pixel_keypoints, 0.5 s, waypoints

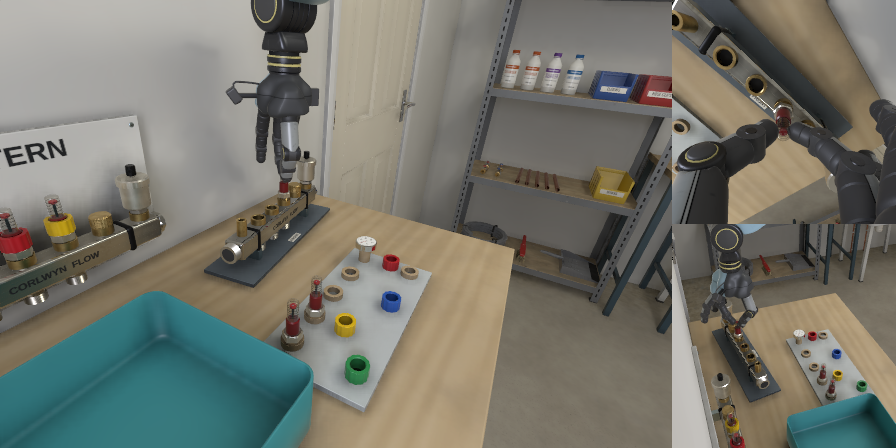R -104 -113 716, -7 89 46, -35 -45 82, 9, tips 0 -18 175, 30 94 176, 0 14 178, -30 94 176. Camera 378, 7 -89 -45

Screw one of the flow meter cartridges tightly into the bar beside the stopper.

R447322499449419495445410502t500496499i500500500m500504500r500500500
